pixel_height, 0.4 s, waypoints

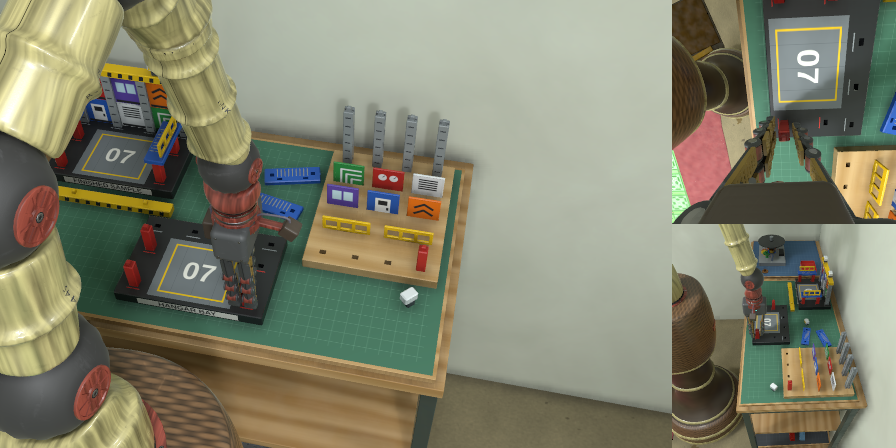R -136 1017 730, 0 100 -1, 20 1 98, 27. Base. Camera 1094, 0 76 65, 100 -1 0

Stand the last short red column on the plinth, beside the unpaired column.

R244270119
